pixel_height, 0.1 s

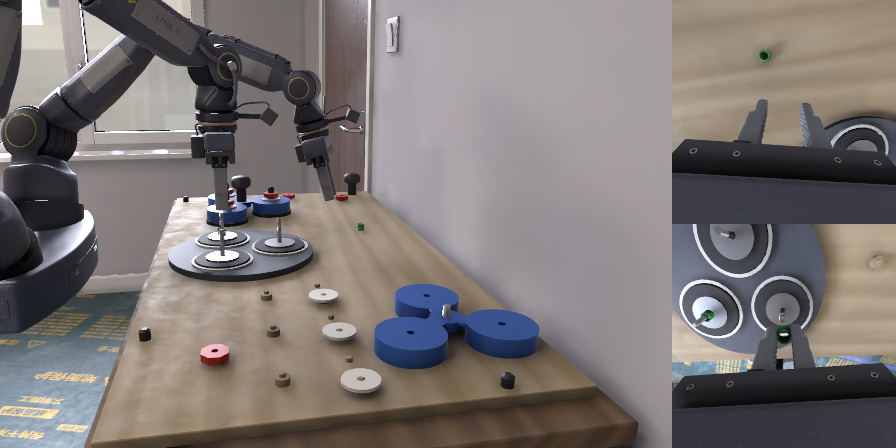R -196 219 931, 0 100 0, 24 0 -97, 16. L -12 251 1152, 25 97 -2, -8 0 -100, 37. Base. Camera 358, 0 27 96, 100 0 0

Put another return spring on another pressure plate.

R221205130500500500485 L348192101501500503500 B500500500
